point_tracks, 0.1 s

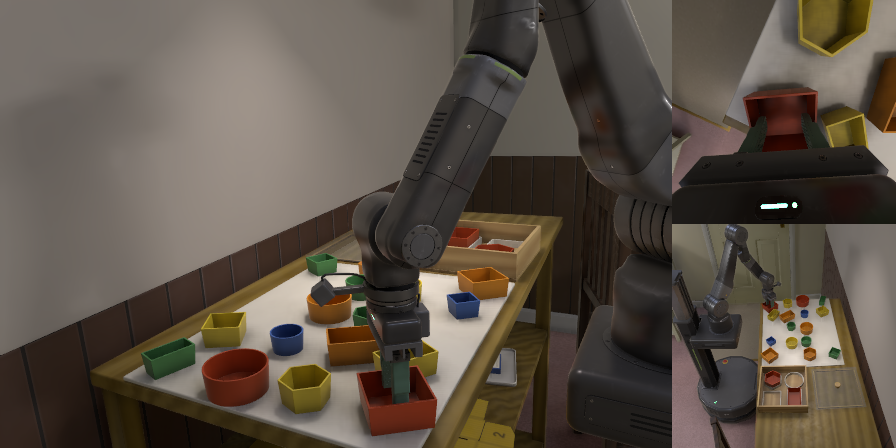R 78 219 689, 6 97 24, -13 -23 96, 49. Base. Camera 1243, -6 -97 -24
0: (390.6, 303.8, 0.660)
1: (400.6, 403.4, 0.656)
2: (387.8, 375.3, 0.722)
base: (0.000, 0.000, 0.000)

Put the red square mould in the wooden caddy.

0: (390.6, 305.3, 0.661)
1: (401.8, 407.5, 0.650)
2: (386.8, 374.4, 0.728)
